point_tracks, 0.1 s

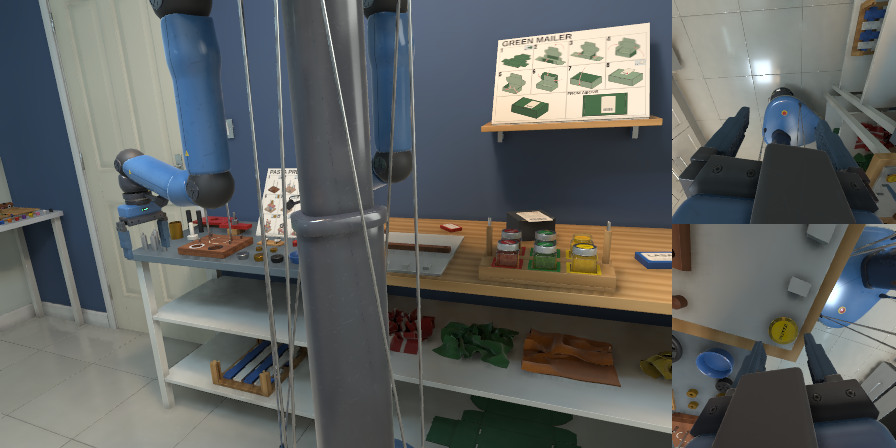R -43 64 1421, 8 96 26, 8 25 -96, 56. L -496 63 1219, 7 96 26, 63 -25 74, 94. Base. Camera 1284, -7 -96 -26
0: (317.7, 205.7, 1.389)
1: (320.5, 240.2, 1.457)
2: (321.8, 247.5, 1.384)
10: (138.1, 202.6, 1.188)
11: (165.9, 241.1, 1.261)
12: (125.7, 253.4, 1.177)
base: (0.000, 0.000, 0.000)

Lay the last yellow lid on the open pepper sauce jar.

0: (320.2, 210.1, 1.394)
1: (322.4, 244.4, 1.461)
2: (324.0, 251.8, 1.388)
10: (138.2, 202.6, 1.188)
11: (166.0, 241.0, 1.261)
12: (125.8, 253.4, 1.177)
